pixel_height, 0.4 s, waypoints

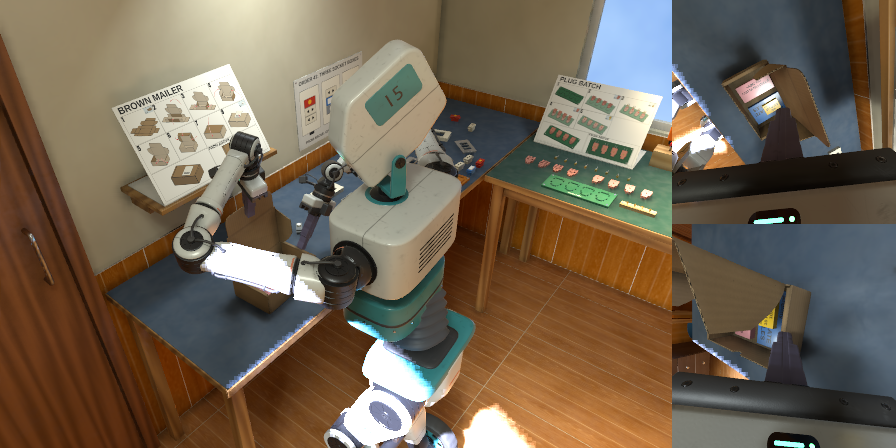R -150 1081 1391, -41 83 -39, 50 56 66, 0. L -274 861 1268, -12 95 29, -56 -31 77, 0. Base. Camera 1167, -2 58 81, 100 4 0

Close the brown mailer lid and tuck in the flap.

R302249063503500497500 L248197302493469497500 B500500500
